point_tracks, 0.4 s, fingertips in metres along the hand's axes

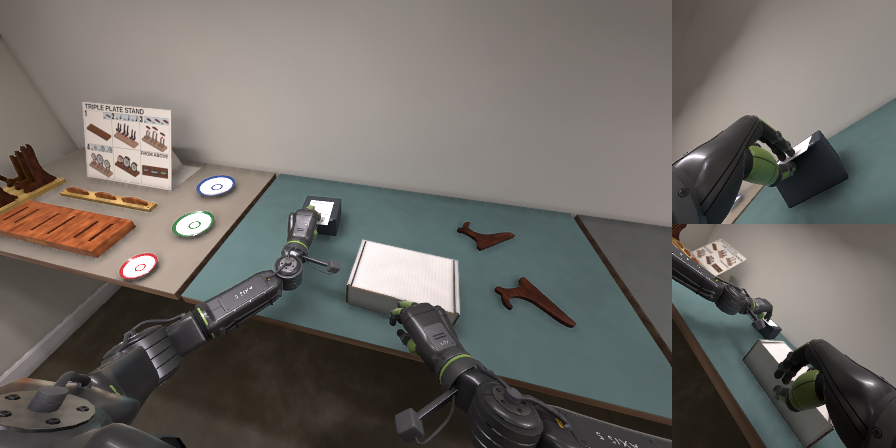R 125 202 514, -14 33 93, -24 -92 29, 7, tips 15 36 124, 24 58 126, 6 58 126, -10 40 66, -22 39 59. L -63 -10 788, 12 -11 99, -9 99 12, 6, tips 15 -35 125, 24 -55 127, 6 -57 126, -10 -40 66, -21 -39 60. Base. Camera 591, 0 -75 -66
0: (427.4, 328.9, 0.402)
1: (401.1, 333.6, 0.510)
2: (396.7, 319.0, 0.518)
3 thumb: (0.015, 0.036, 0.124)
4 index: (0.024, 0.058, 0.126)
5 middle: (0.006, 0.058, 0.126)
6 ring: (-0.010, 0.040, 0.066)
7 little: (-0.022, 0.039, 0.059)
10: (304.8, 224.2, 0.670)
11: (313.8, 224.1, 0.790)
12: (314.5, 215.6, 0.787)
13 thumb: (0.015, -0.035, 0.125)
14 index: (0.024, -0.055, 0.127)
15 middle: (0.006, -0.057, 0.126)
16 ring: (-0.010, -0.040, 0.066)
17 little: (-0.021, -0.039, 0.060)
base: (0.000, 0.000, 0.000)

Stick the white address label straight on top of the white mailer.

0: (427.4, 328.9, 0.403)
1: (401.1, 333.6, 0.510)
2: (396.6, 318.9, 0.519)
4 index: (0.024, 0.059, 0.126)
6 ring: (-0.010, 0.040, 0.067)
7 little: (-0.021, 0.039, 0.059)
10: (304.8, 224.3, 0.670)
11: (313.8, 223.1, 0.790)
12: (314.4, 216.5, 0.788)
13 thumb: (0.016, -0.046, 0.122)
14 index: (0.022, -0.046, 0.124)
15 middle: (0.006, -0.051, 0.124)
16 ring: (-0.010, -0.040, 0.064)
17 little: (-0.021, -0.039, 0.058)
